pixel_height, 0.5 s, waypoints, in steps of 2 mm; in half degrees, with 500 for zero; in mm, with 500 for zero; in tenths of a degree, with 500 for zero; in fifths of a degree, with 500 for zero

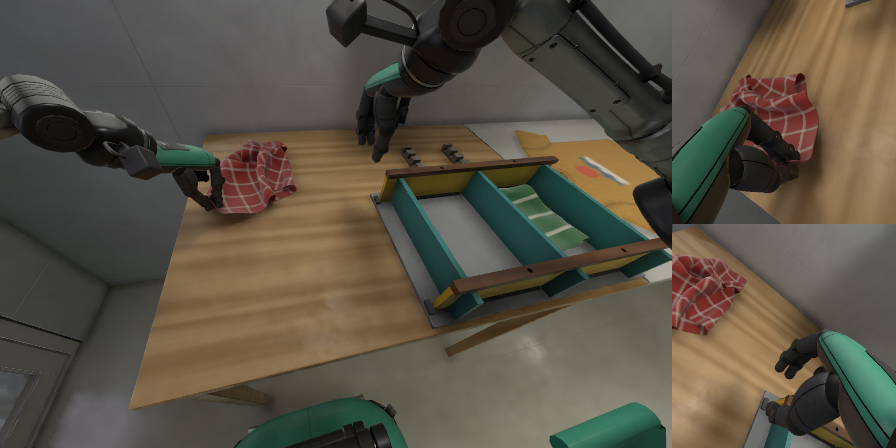R 74 197 344, 0 100 1, -22 -1 98, 35, tips 14 22 124, 24 72 125, 7 72 125, -10 41 66, -21 39 59. L -217 316 312, 0 100 0, -52 0 -85, 0, tips 16 -37 126, 25 -51 126, 6 -52 126, -10 -43 56, -22 -42 51. Base. Head -14 33. Camera 1150, 5 76 65, 100 -7 0

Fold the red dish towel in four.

R371144477500500500499t500500500i500499500m500500500r500500500l499500500 L204240417499475500501t501483494i497508497m499506497r501500500l500500500 B500500500 E501500
